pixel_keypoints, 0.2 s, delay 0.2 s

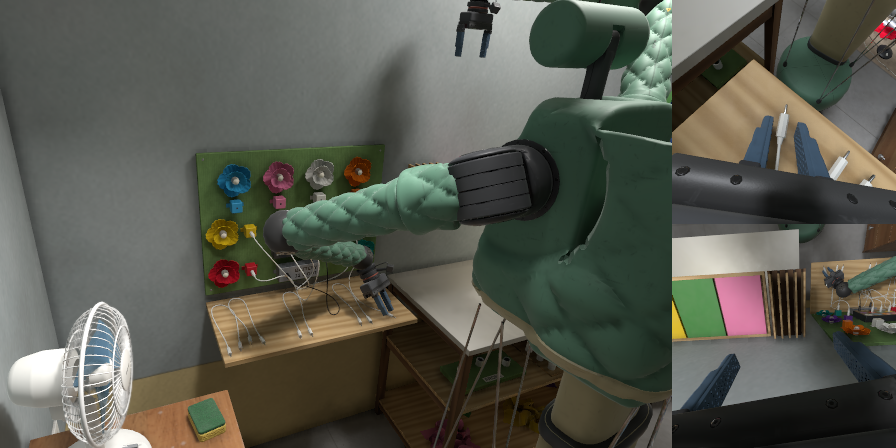R 445 -562 1474, -5 92 38, -83 17 -53, 110. L 183 306 1593, 45 89 -4, -61 27 -75, 26. Base. Camera 906, 5 -92 -38

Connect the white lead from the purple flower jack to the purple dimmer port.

R639185500646245500619244500 L535583501546632502553624501 B500500500
